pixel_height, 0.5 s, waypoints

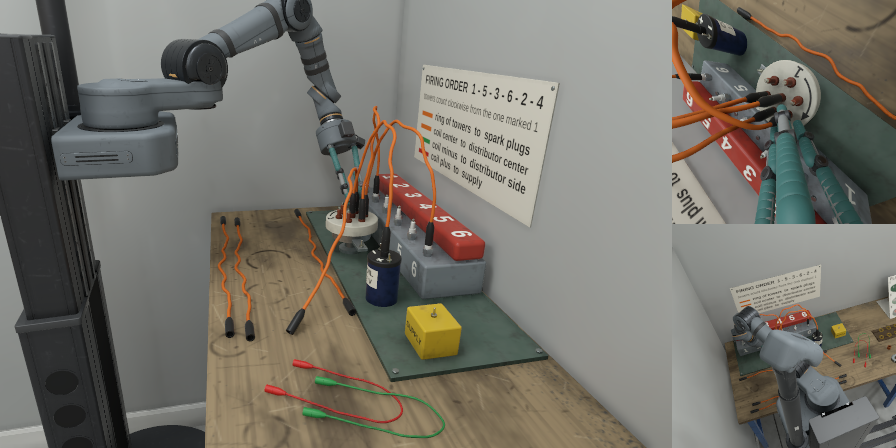R 55 377 1141, 28 81 -51, -95 29 -6, 29. Base. Camera 515, 1 37 93, 100 -3 0

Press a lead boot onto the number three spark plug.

R319174187510474509500 B500500500
